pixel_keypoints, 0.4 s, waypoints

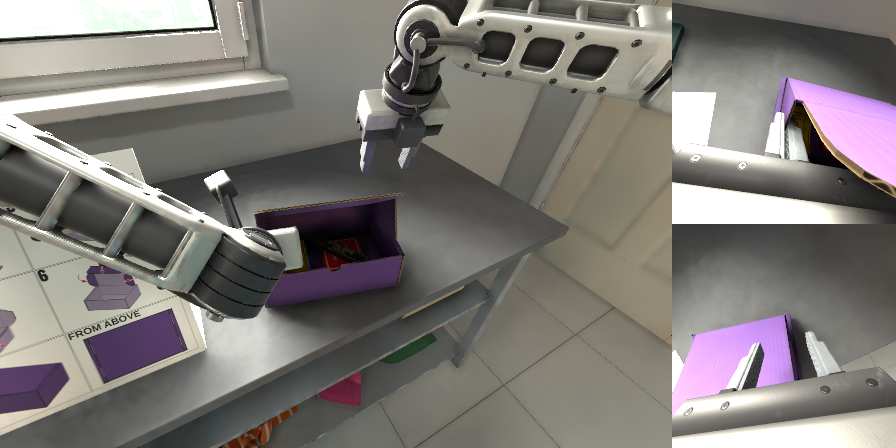R 80 -102 479, -8 49 87, 98 -13 16, 56. L -115 30 453, -16 -6 98, 98 -15 15, 2. Base. Head -9 40. Camera 431, 0 -77 -64

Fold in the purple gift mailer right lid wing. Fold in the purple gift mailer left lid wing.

R498351663472448595520440597 L416546502431525501420528502 B500500500
